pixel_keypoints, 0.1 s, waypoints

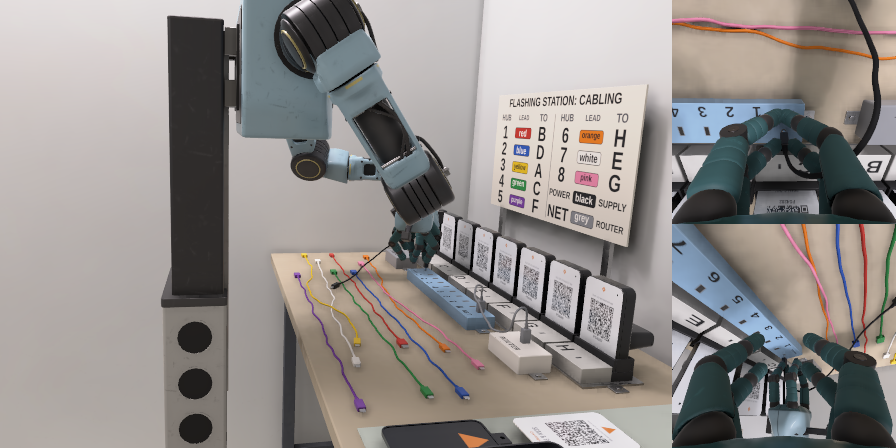R 186 64 1320, 13 77 62, -95 -9 31, 39, tips 19 -28 131, 19 27 131, -19 28 131, -19 -27 131. L 218 86 1472, -9 98 18, -20 -20 96, 0, tips 19 2 131, 19 -7 132, -19 -9 131, -19 11 130. Base. Camera 407, 3 -98 -18

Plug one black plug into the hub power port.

R576479501589541502567537499t500501500i500500500m500500500r500500500 L588482500581548500584551500t500473481i500541465m500539470r500462472 B501500500
